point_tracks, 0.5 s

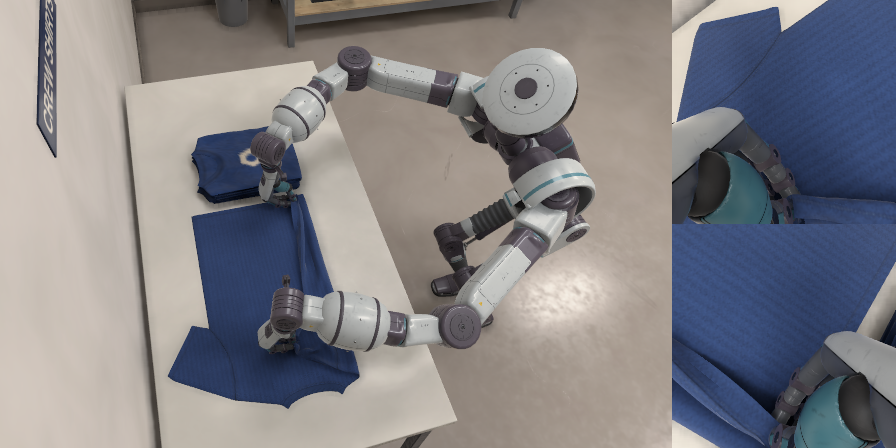R -153 -87 1848, 60 29 75, -75 53 40, 0, tips 25 54 151, 31 73 155, 6 67 152. L -130 332 1554, 43 40 81, 86 -45 -23, 0, tips 22 -56 150, 33 -70 155, 6 -67 153. Base. Camera 1509, 6 -57 -82
0: (265.4, 185.4, 1.758)
1: (292.1, 195.7, 1.844)
2: (287.9, 198.9, 1.852)
3: (0.025, 0.054, 0.151)
4: (0.031, 0.073, 0.155)
5: (0.006, 0.067, 0.152)
10: (267.5, 329.1, 1.457)
11: (292.5, 337.6, 1.552)
12: (286.7, 340.4, 1.556)
13: (0.022, -0.056, 0.150)
14: (0.033, -0.070, 0.155)
15: (0.006, -0.067, 0.153)
base: (0.000, 0.000, 0.000)

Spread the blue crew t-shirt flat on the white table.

0: (265.9, 182.7, 1.748)
1: (290.5, 195.3, 1.840)
2: (282.0, 200.5, 1.849)
3: (0.020, 0.038, 0.153)
4: (0.030, 0.076, 0.154)
5: (0.006, 0.078, 0.155)
10: (266.7, 328.2, 1.451)
11: (290.1, 337.9, 1.548)
12: (279.6, 342.2, 1.553)
13: (0.022, -0.039, 0.154)
14: (0.029, -0.075, 0.154)
15: (0.006, -0.076, 0.155)
